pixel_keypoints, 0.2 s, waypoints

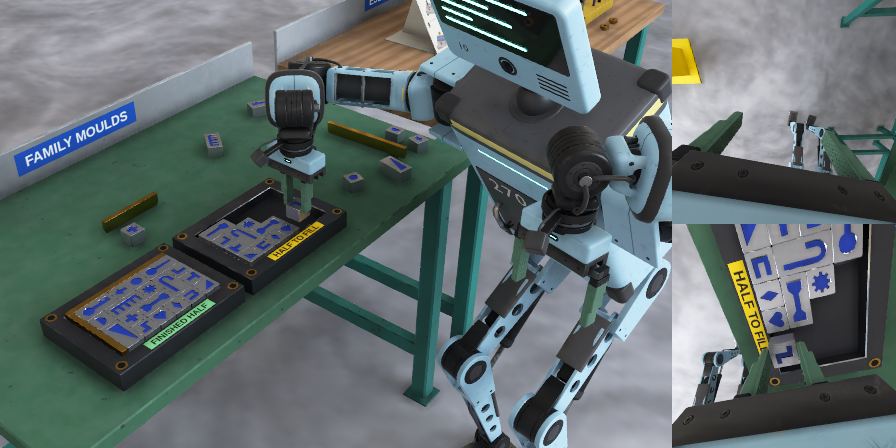R -77 -44 1643, 0 82 57, -79 -36 51, 35. L 296 95 1123, 0 82 57, -60 -46 65, 110. Base. Camera 997, 0 -82 -57

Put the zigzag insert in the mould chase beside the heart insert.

R459398505469481507452469504 L728494500 B500500500
